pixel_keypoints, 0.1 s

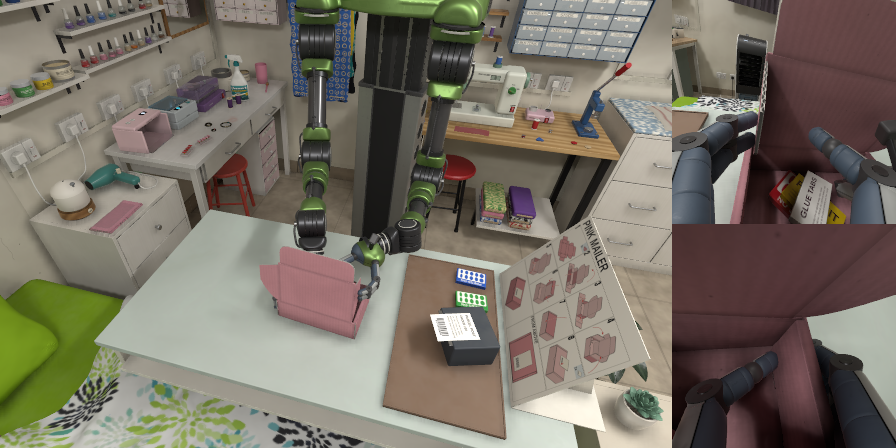R -146 218 1034, -61 79 4, -79 -61 2, 3, tips 0 -13 141, 12 9 148, -12 5 145. L 33 156 942, -46 68 -57, -89 -39 26, 50, tips 0 33 145, 12 -33 147, -12 -35 147. Base. Camera 1156, 2 -78 -63

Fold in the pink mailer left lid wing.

R473567500447621501444616500t500517493i500468480m500484491 L532545495494575498513600500t500500500i500501500m500505500 B500500500
